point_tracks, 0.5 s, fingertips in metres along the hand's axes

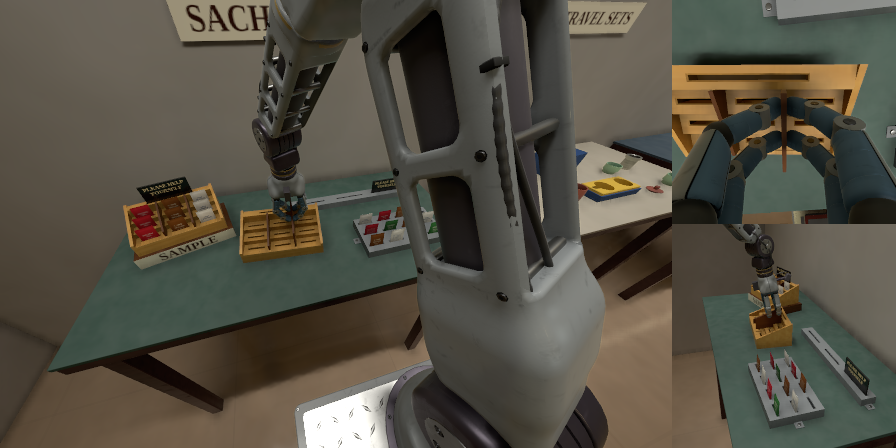R -130 -34 656, -4 60 80, 98 -13 15, 0, tips 18 -7 146, 18 8 146, -18 7 146, -18 -8 146. Camera 527, 0 -74 -68
0: (285.1, 180.7, 0.560)
1: (287.1, 211.7, 0.655)
2: (294.0, 210.9, 0.658)
3 thumb: (0.018, -0.007, 0.146)
4 index: (0.018, 0.008, 0.146)
5 middle: (-0.018, 0.007, 0.146)
6 ring: (-0.018, -0.008, 0.146)

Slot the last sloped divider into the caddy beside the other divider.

0: (285.8, 185.2, 0.567)
1: (287.8, 215.0, 0.663)
2: (294.6, 214.1, 0.666)
3 thumb: (0.018, 0.011, 0.136)
4 index: (0.018, -0.018, 0.131)
5 middle: (-0.018, -0.020, 0.129)
6 ring: (-0.018, 0.019, 0.130)
